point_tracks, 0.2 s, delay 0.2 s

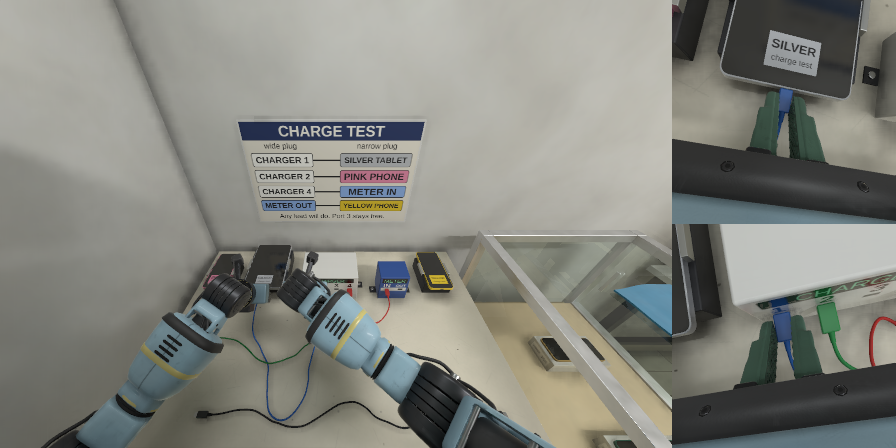R -79 204 692, 0 30 95, 100 0 0, 15. L -229 204 691, 0 26 97, 100 0 0, 11. Base. Camera 633, 0 -81 -59
0: (303.3, 290.2, 0.577)
1: (302.8, 291.3, 0.692)
2: (314.4, 291.3, 0.692)
10: (242.5, 292.7, 0.575)
11: (263.4, 291.3, 0.691)
12: (253.0, 291.3, 0.691)
base: (0.000, 0.000, 0.000)

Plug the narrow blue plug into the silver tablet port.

0: (303.2, 291.5, 0.575)
1: (305.2, 292.4, 0.689)
2: (311.9, 292.5, 0.689)
10: (242.3, 294.0, 0.573)
11: (261.5, 292.0, 0.689)
12: (254.7, 292.0, 0.689)
